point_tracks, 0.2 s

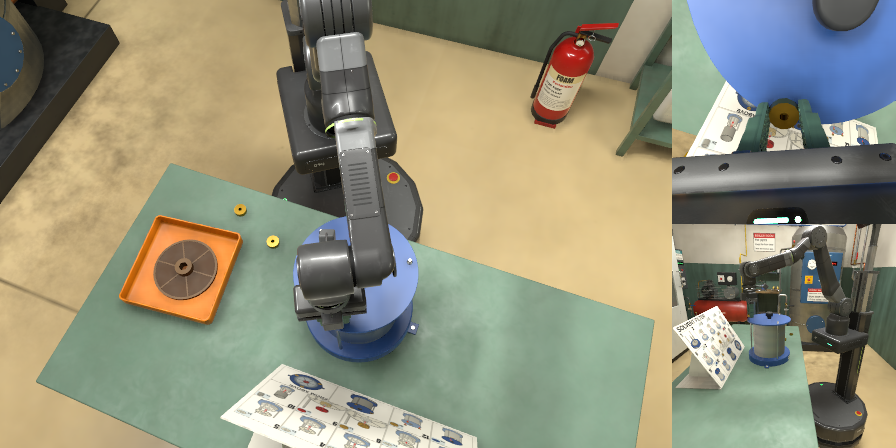R -3 163 956, 6 45 89, 99 -12 -1, 29. Base. Camera 1170, -6 -45 -89
0: (328.2, 293.6, 0.849)
1: (319.5, 318.1, 0.957)
2: (347.2, 314.7, 0.956)
base: (0.000, 0.000, 0.000)

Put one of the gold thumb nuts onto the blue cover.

0: (328.3, 294.7, 0.849)
1: (324.6, 313.7, 0.960)
2: (342.5, 321.2, 0.952)
